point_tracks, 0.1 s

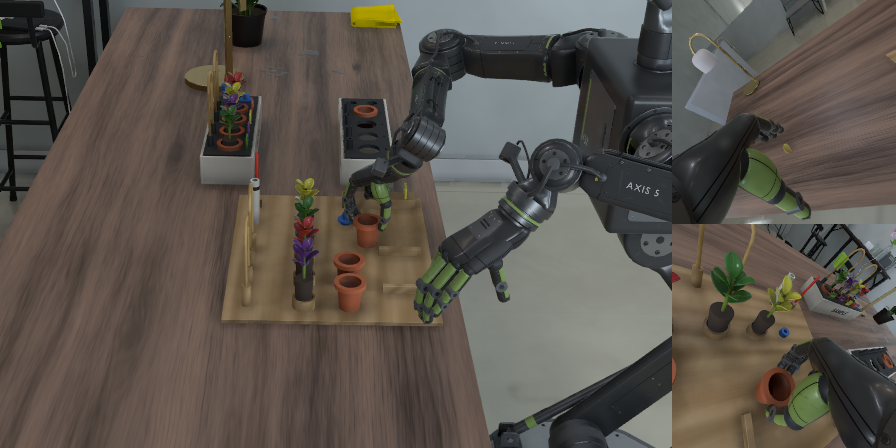R 60 -10 1958, -2 87 49, -77 -33 54, 49, tips 15 13 124, 24 77 126, 6 77 125, -10 40 61, -21 40 55. L 169 101 1366, -3 87 49, 96 -11 26, 96, tips 15 12 123, 21 -106 124, 4 -106 125, -13 -107 122, -28 -104 102. Base. Camera 1008, 3 -87 -49
0: (368.8, 161.2, 1.899)
1: (380.8, 223.7, 1.939)
2: (352.3, 212.0, 1.977)
3: (0.015, 0.013, 0.124)
4: (0.024, 0.077, 0.126)
5: (0.006, 0.077, 0.125)
6: (-0.010, 0.040, 0.061)
7: (-0.021, 0.040, 0.055)
10: (470.8, 220.3, 1.308)
11: (501.9, 293.3, 1.381)
12: (421.2, 304.4, 1.351)
13: (0.015, 0.012, 0.123)
14: (0.021, -0.106, 0.124)
15: (0.004, -0.106, 0.125)
16: (-0.013, -0.107, 0.122)
17: (-0.028, -0.104, 0.102)
base: (0.000, 0.000, 0.000)

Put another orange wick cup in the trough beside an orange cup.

0: (368.8, 161.2, 1.899)
1: (377.7, 222.3, 1.943)
2: (355.4, 213.2, 1.973)
3: (0.016, 0.028, 0.123)
4: (0.023, 0.069, 0.125)
5: (0.006, 0.069, 0.123)
6: (-0.010, 0.041, 0.058)
7: (-0.021, 0.040, 0.053)
10: (470.9, 220.2, 1.308)
11: (501.9, 293.3, 1.381)
12: (421.2, 304.3, 1.351)
